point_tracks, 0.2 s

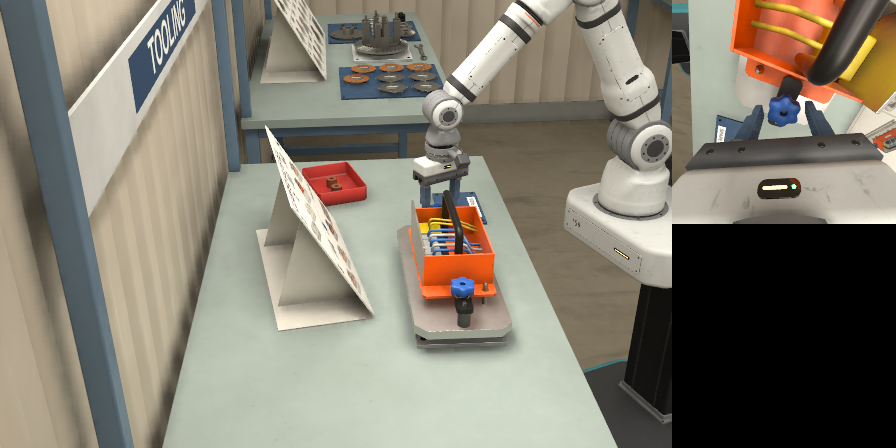R 225 -35 1728, 3 88 47, -89 24 -39, 60. Camera 905, -3 -88 -47
0: (440.2, 155.9, 1.672)
1: (453.8, 202.6, 1.744)
2: (423.1, 211.1, 1.713)

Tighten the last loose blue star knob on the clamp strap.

0: (440.2, 154.7, 1.671)
1: (453.8, 201.5, 1.742)
2: (423.1, 210.0, 1.711)
